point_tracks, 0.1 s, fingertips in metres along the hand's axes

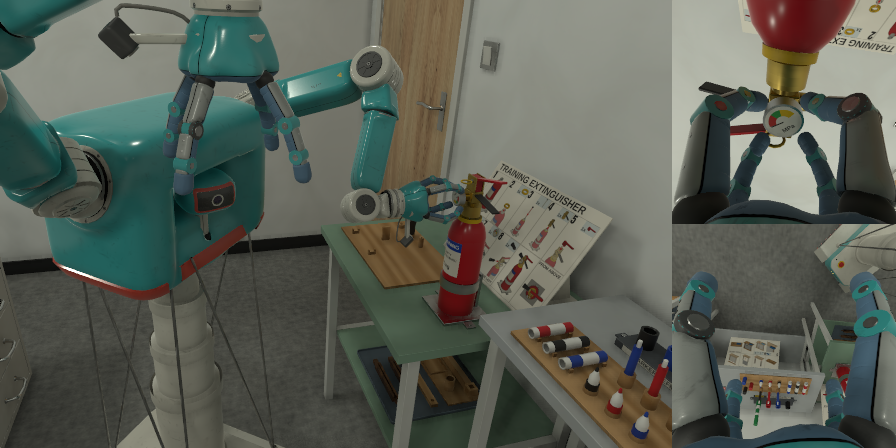R -97 -62 471, -4 91 42, 39 -37 84, 126, tips 0 -73 123, 72 0 123, 0 72 123, -72 0 123. L 253 -56 1073, 96 -9 28, -20 47 86, 42, tips 0 28 123, 28 0 123, 0 -28 123, -28 0 123. Base. Camera 683, 4 -91 -42
0: (226.3, 20.7, 0.421)
1: (182.5, 180.4, 0.410)
2: (270.9, 139.5, 0.533)
3 thumb: (0.000, -0.073, 0.123)
4 index: (0.072, 0.000, 0.123)
5 middle: (0.000, 0.072, 0.123)
6 ring: (-0.072, 0.000, 0.123)
10: (401.2, 201.6, 1.039)
11: (446.6, 204.3, 1.099)
12: (458.3, 189.4, 1.046)
13 thumb: (0.000, 0.028, 0.123)
14 index: (0.028, 0.000, 0.123)
15 middle: (0.000, -0.028, 0.123)
16 ring: (-0.028, 0.000, 0.123)
base: (0.000, 0.000, 0.000)

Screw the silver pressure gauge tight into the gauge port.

0: (226.0, 20.4, 0.421)
1: (182.4, 180.1, 0.409)
2: (270.7, 139.3, 0.533)
10: (401.1, 201.8, 1.039)
11: (448.8, 209.2, 1.091)
12: (455.7, 185.0, 1.054)
14 index: (0.027, 0.000, 0.123)
